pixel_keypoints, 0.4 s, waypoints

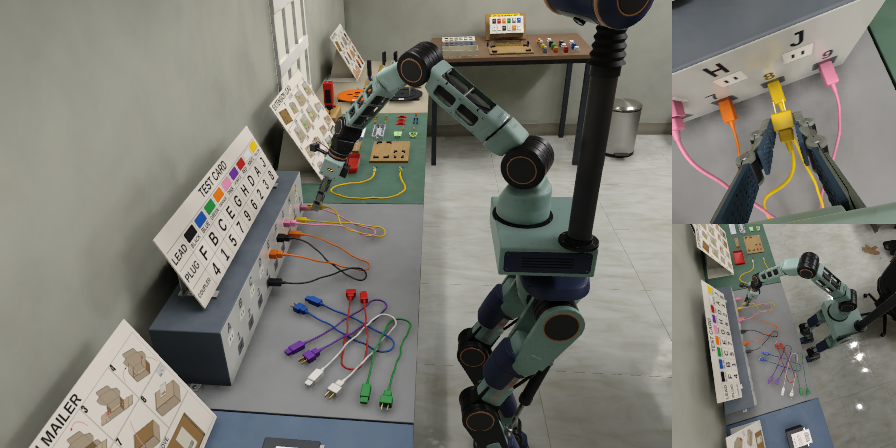R -58 -71 1909, -34 77 54, 24 -49 84, 26. Base. Camera 968, -7 -87 -48

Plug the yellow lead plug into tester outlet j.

R490406521477453524478449513 B500500500
